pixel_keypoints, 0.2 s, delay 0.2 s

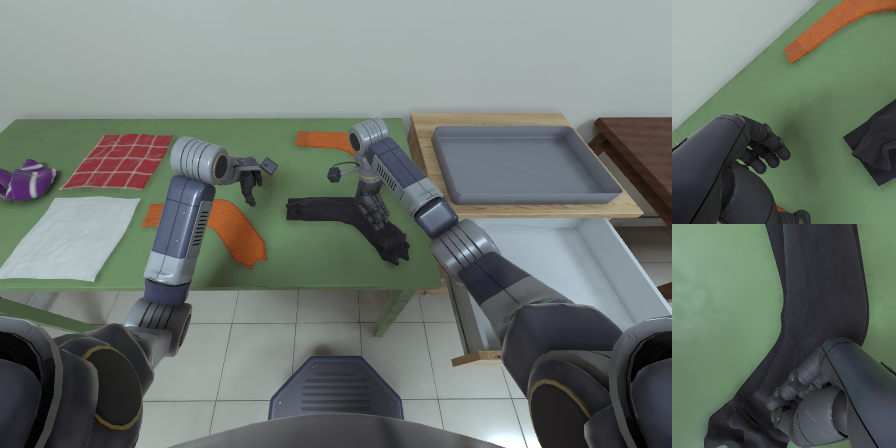R 113 3 692, 46 87 15, -36 3 93, 0, tips 13 41 123, 22 48 125, 3 51 125, -12 51 121, -28 53 109. L -209 -82 666, 0 56 83, 0 83 -56, 53, tips 15 -13 125, 21 -81 126, 4 -81 125, -13 -81 122, -27 -83 109. Base. Head 0 56. Camera 1411, 0 -56 -83

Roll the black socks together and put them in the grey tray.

R524438478546500479539499498t501485502i501522504m499517502r499518502l498514503 L404396500416469497421433503t500500500i500500500m500500500r500500500l500500500 B500500500
